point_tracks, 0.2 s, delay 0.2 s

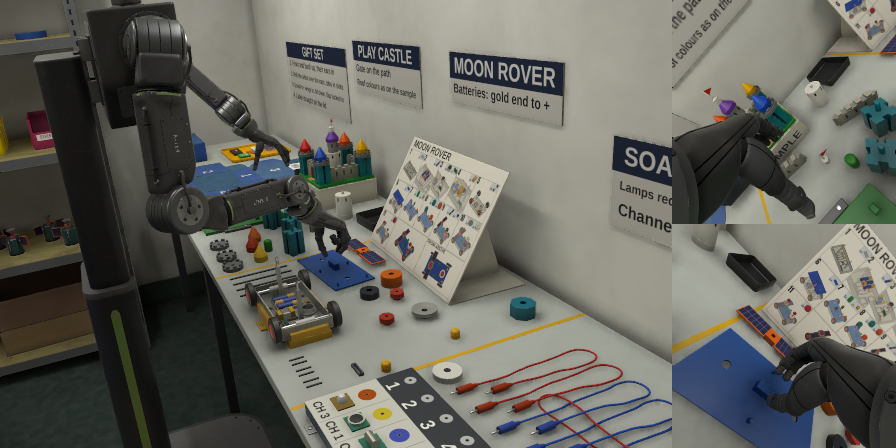R -9 65 1544, 9 93 34, 89 -23 40, 25, tips 13 20 105, 20 58 106, 6 58 105, -8 33 55, -18 33 50. L -198 -179 1936, 9 93 34, -97 16 -17, 81, tips 13 10 103, 18 -89 104, 3 -90 105, -11 -90 102, -24 -88 86. Base. Camera 1451, -9 -93 -35
0: (326.8, 203.0, 1.502)
1: (323.2, 252.0, 1.535)
2: (339.6, 247.4, 1.553)
3: (0.013, 0.020, 0.105)
4: (0.020, 0.058, 0.106)
5: (0.006, 0.058, 0.105)
6: (-0.008, 0.033, 0.055)
7: (-0.018, 0.033, 0.050)
10: (265.0, 125.4, 1.895)
11: (253.6, 166.6, 1.927)
12: (286.3, 162.0, 1.944)
13: (0.013, 0.010, 0.103)
14: (0.018, -0.089, 0.104)
15: (0.003, -0.090, 0.105)
16: (-0.011, -0.090, 0.102)
17: (-0.024, -0.088, 0.086)
base: (0.000, 0.000, 0.000)

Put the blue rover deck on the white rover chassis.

0: (327.2, 213.3, 1.510)
1: (324.4, 261.7, 1.543)
2: (340.1, 257.0, 1.561)
3: (0.013, 0.023, 0.105)
4: (0.020, 0.056, 0.106)
5: (0.006, 0.056, 0.105)
10: (265.1, 125.5, 1.895)
11: (253.7, 166.7, 1.928)
12: (286.4, 162.1, 1.944)
